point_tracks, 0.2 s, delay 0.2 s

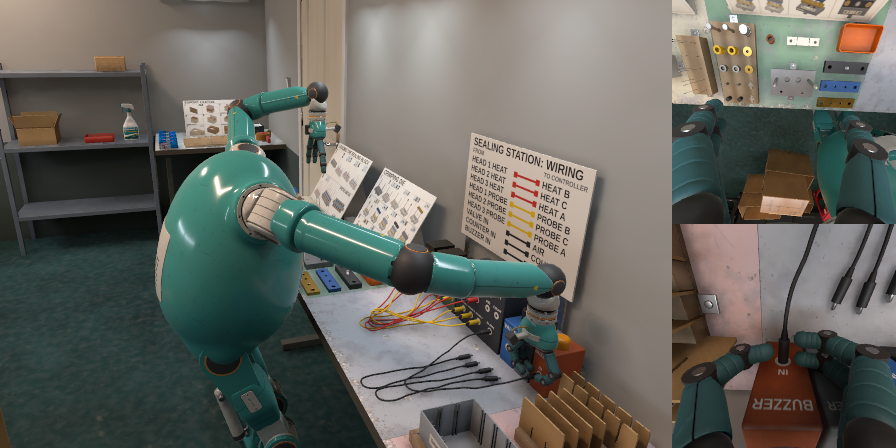R 429 335 1113, 0 94 35, -41 -32 86, 20, tips 0 -19 129, 12 18 131, -12 18 131. L -63 -204 1725, -1 94 34, 31 33 -89, 126, tips 0 75 145, 12 -74 147, -12 -74 147. Base. Camera 733, 1 -94 -34
0: (538.2, 328.6, 1.071)
1: (537.5, 381.3, 1.096)
2: (524.1, 370.8, 1.130)
3: (0.000, -0.019, 0.129)
4: (0.012, 0.018, 0.131)
5: (-0.012, 0.018, 0.131)
10: (316.3, 127.3, 1.685)
11: (322.5, 167.7, 1.660)
12: (310.7, 158.3, 1.791)
13: (0.000, 0.075, 0.145)
14: (0.012, -0.074, 0.147)
15: (-0.012, -0.074, 0.147)
base: (0.000, 0.000, 0.000)

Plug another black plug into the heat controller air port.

0: (512.8, 311.9, 1.098)
1: (514.4, 365.1, 1.116)
2: (502.3, 356.1, 1.151)
3: (0.000, -0.020, 0.129)
4: (0.012, 0.017, 0.131)
10: (316.3, 127.3, 1.685)
11: (322.5, 167.8, 1.660)
12: (310.6, 158.3, 1.791)
